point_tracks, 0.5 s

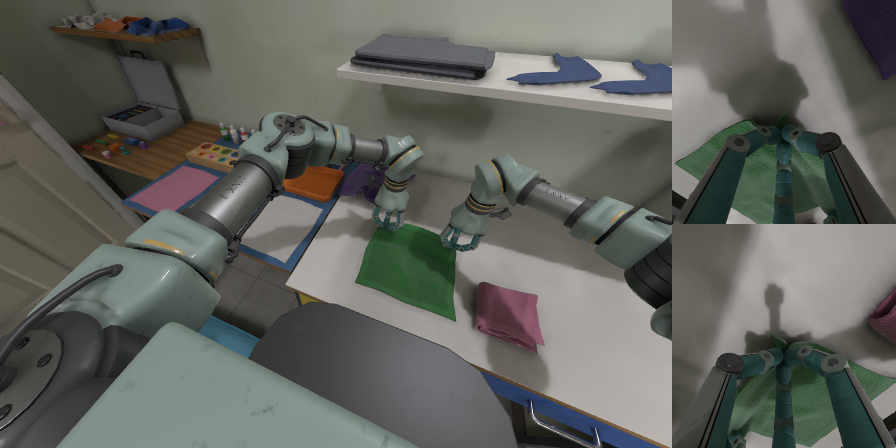R 340 58 649, 0 67 75, -41 68 -61, 3, tips 0 -10 144, 8 4 143, -8 5 143. L 157 -2 705, 0 67 75, 41 -68 61, 4, tips 0 6 146, 4 -8 146, -13 -8 144. Base. Head 22 48. Camera 1320, 0 -67 -75
0: (471.0, 214.4, 0.559)
1: (452.7, 240.3, 0.656)
2: (452.0, 246.1, 0.642)
3: (0.000, -0.010, 0.144)
4: (0.008, 0.004, 0.143)
5: (-0.008, 0.005, 0.143)
10: (392.1, 193.1, 0.616)
11: (386.0, 219.8, 0.713)
12: (383.9, 224.9, 0.698)
13: (0.000, 0.006, 0.146)
14: (0.004, -0.008, 0.146)
15: (-0.013, -0.008, 0.144)
base: (0.000, 0.000, 0.000)
head: (0.383, 0.837)

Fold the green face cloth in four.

0: (475.8, 218.4, 0.512)
1: (455.6, 242.8, 0.614)
2: (454.8, 250.1, 0.600)
3: (0.000, 0.004, 0.135)
4: (-0.011, -0.006, 0.130)
5: (0.011, -0.006, 0.129)
10: (390.1, 195.0, 0.569)
11: (385.0, 219.9, 0.673)
12: (381.9, 228.2, 0.654)
13: (0.000, -0.015, 0.134)
14: (-0.018, 0.010, 0.126)
15: (0.006, 0.004, 0.131)
head: (0.381, 0.838)
